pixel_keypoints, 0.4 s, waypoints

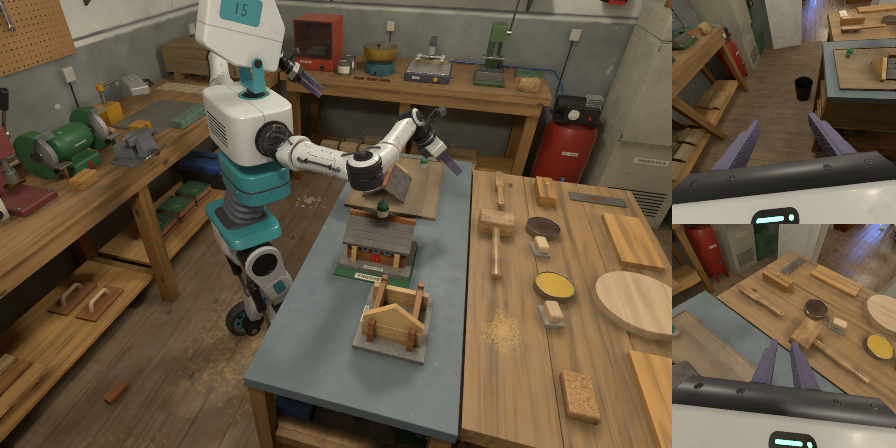R 394 -184 1390, 68 47 57, 25 57 -78, 24. L -81 -644 2036, 78 52 35, -3 59 -81, 89. Base. Camera 881, 1 -81 -59

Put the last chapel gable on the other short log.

R569367593587395580591404582 L463277500 B500500500
